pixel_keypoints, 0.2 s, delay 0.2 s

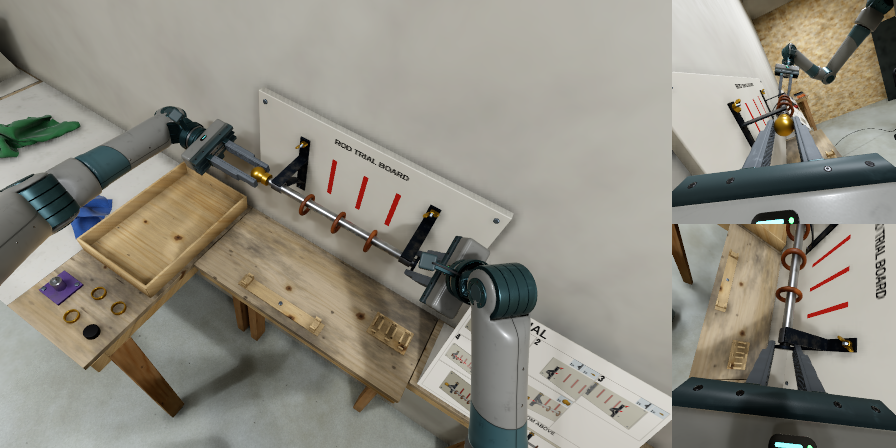R 165 84 767, -23 -3 97, 52 -85 10, 33. L -176 -112 856, 84 49 -22, -54 76 -37, 34. Base. Camera 951, 14 -60 -79

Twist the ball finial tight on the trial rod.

R610574501574574502585546500 L381390500420436527424412474 B500500500
